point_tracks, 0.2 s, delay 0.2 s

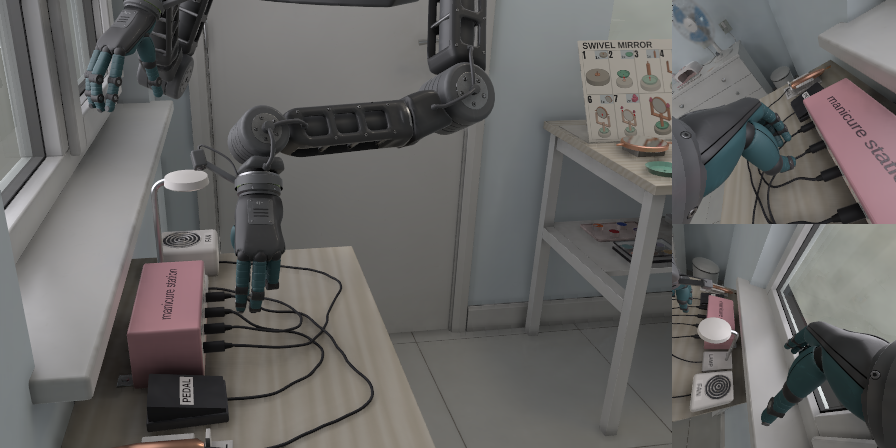R -332 -208 1118, -1 92 39, -47 34 -82, 96, tips 15 -12 123, 21 106 124, 4 106 125, -13 107 122. L -123 99 937, -12 91 40, -22 -42 88, 24, tips 15 -27 124, 23 -66 125, 6 -66 125, -10 -40 66. Camera 539, 1 -92 -39
0: (123.9, 19.8, 1.071)
1: (156.4, 89.5, 1.165)
2: (106.0, 102.9, 1.070)
3: (0.015, -0.012, 0.123)
4: (0.021, 0.106, 0.124)
5: (0.004, 0.106, 0.125)
6: (-0.013, 0.107, 0.122)
10: (250.9, 215.1, 0.889)
11: (243.4, 286.8, 0.957)
12: (246.6, 303.4, 0.918)
13: (0.015, -0.027, 0.124)
14: (0.023, -0.066, 0.125)
15: (0.006, -0.066, 0.125)
16: (-0.010, -0.040, 0.066)

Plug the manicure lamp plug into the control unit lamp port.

0: (124.0, 19.9, 1.071)
1: (156.5, 89.5, 1.165)
2: (106.1, 102.9, 1.071)
10: (310.0, 185.4, 0.894)
11: (300.9, 260.6, 0.959)
12: (304.9, 275.0, 0.919)
